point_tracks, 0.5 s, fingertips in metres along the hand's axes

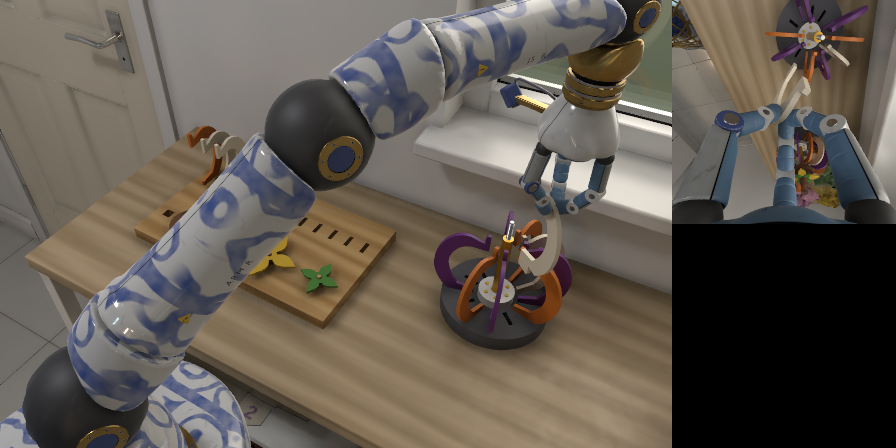R 271 -26 766, -2 75 66, 96 -17 22, 0, tips 0 -11 146, 3 6 143, -4 5 144. Base. Camera 816, -2 -73 -68
0: (580.8, 119.1, 0.686)
1: (546.2, 203.6, 0.764)
2: (560.5, 201.0, 0.768)
3 thumb: (0.000, -0.011, 0.146)
4 index: (0.003, 0.006, 0.143)
5 middle: (-0.004, 0.005, 0.144)
base: (0.000, 0.000, 0.000)

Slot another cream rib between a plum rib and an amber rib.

0: (555.7, 186.9, 0.779)
1: (523.5, 256.5, 0.855)
2: (543.6, 253.2, 0.861)
3 thumb: (0.000, 0.009, 0.134)
4 index: (-0.013, -0.008, 0.129)
5 middle: (0.014, -0.008, 0.128)
